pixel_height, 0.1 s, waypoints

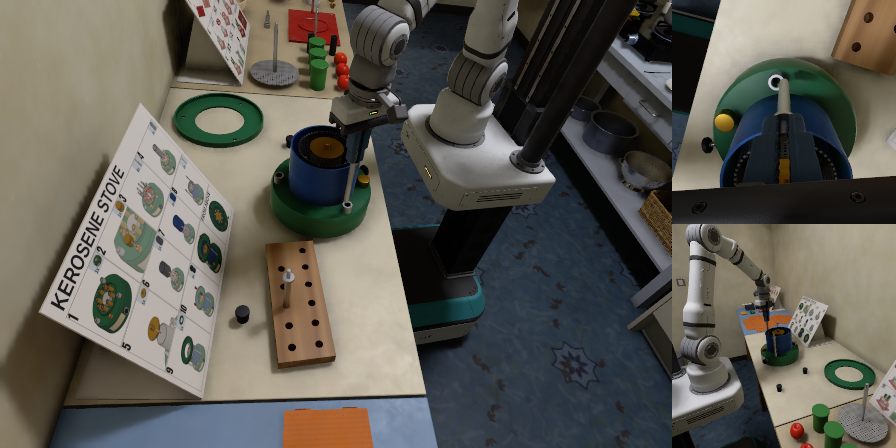R 101 498 637, 0 100 0, -84 0 -54, 7. Base. Camera 722, 9 73 67, 99 -13 0

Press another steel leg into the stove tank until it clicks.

R356153221500500500493
